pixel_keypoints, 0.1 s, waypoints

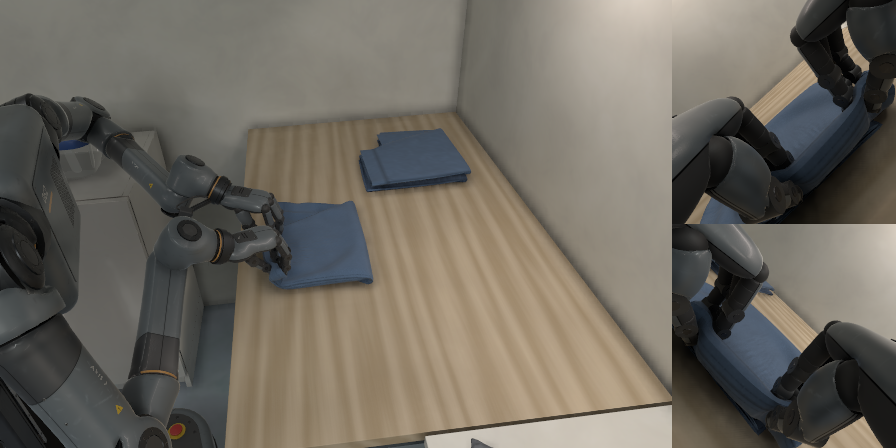R -122 81 1029, 36 63 69, 79 -60 13, 3, tips 15 31 124, 24 50 125, 6 51 126, -13 48 122. L -141 26 1116, 41 77 49, -90 26 35, 3, tips 16 -32 124, 24 -52 125, 6 -50 126, -13 -48 121. Base. Camera 705, -4 -81 -58

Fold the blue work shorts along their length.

R412502500436562500443553500t502507497i501507501m500512500r498518502 L410451499432517500438514502t502495498i501491502m500489500r499485502 B500500500
